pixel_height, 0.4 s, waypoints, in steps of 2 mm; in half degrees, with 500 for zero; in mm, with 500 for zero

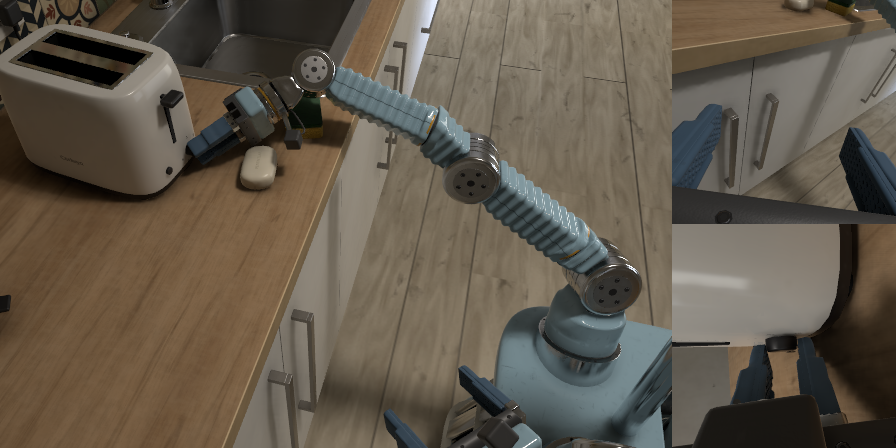R -216 650 770, -81 35 -47, 11 88 47, 23. L 114 645 327, -48 31 82, 86 -3 51, 94. Camera 1597, 1 73 68, 100 -1 0

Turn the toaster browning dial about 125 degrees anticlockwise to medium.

R199151473532512497494 L431401476500500500500
